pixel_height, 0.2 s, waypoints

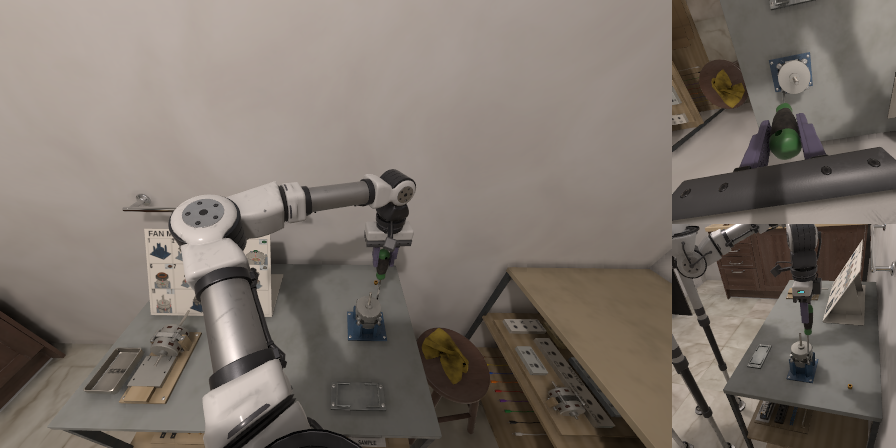R 130 443 440, 0 100 0, -100 0 -3, 33. Base. Camera 713, 0 58 81, 100 0 0

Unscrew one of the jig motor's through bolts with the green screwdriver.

R382261268500438501491 B499500500
